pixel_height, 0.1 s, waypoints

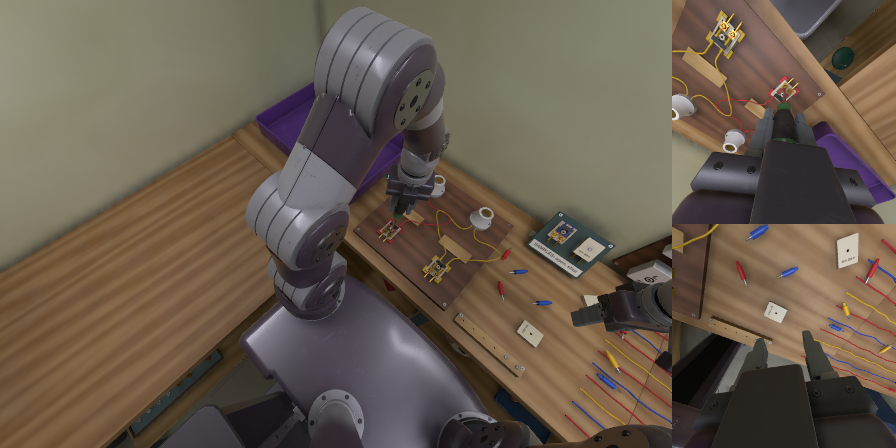R 517 577 93, 1 100 0, 99 -1 -17, 52. L 161 584 369, 0 100 0, -98 0 19, 30. Base. Camera 749, 0 88 48, 100 0 0

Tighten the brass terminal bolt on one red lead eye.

R594320172 L399205166500420500490 B500500500
